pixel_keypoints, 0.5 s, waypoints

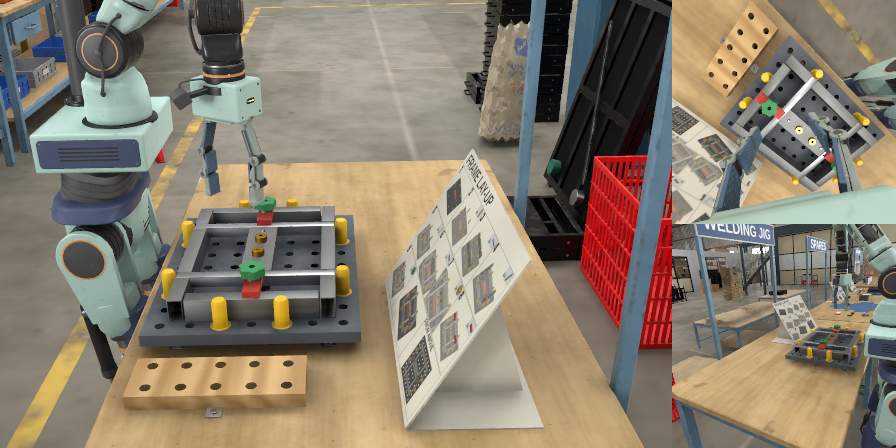R -166 -58 1228, 2 91 42, -84 -21 50, 80. Base. Camera 1523, -2 -91 -42

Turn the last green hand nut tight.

R388315499422427507367418491 B500500500
